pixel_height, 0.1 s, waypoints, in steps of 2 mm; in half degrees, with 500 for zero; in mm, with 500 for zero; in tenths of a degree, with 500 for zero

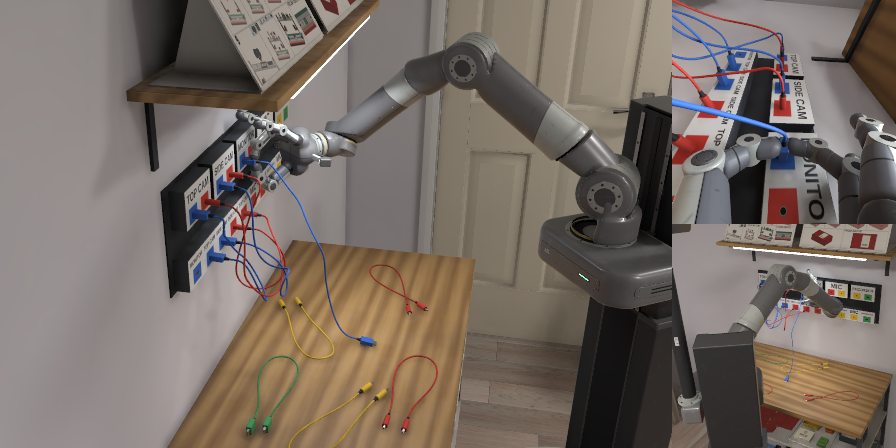R -178 627 1651, -70 -5 -71, 3 -100 4, 5, tips 0 -15 156, 30 95 177, 0 13 159, -30 100 175. Base. Camera 1852, 0 42 91, 100 -1 0

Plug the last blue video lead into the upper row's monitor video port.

R247161613500500500495t500517490i500500500m500471479r500500500 B500500500
